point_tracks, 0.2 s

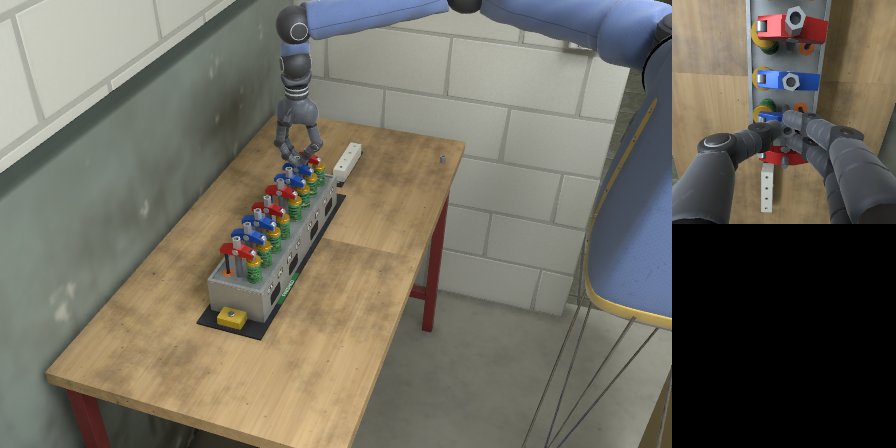R -99 -178 1849, 0 81 59, -94 -20 27, 1, tips 0 -13 176, 15 8 177, -15 12 178. Base. Camera 1162, 0 -80 -60
0: (296.4, 115.0, 1.778)
1: (301.3, 156.4, 1.846)
2: (294.0, 155.1, 1.852)
3: (0.000, -0.013, 0.176)
4: (0.015, 0.008, 0.177)
5: (-0.015, 0.012, 0.178)
base: (0.000, 0.000, 0.000)

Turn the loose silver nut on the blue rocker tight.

0: (296.4, 114.8, 1.779)
1: (301.2, 156.4, 1.846)
2: (294.3, 154.7, 1.853)
3: (0.000, 0.007, 0.166)
4: (0.015, -0.006, 0.169)
5: (-0.015, -0.007, 0.169)
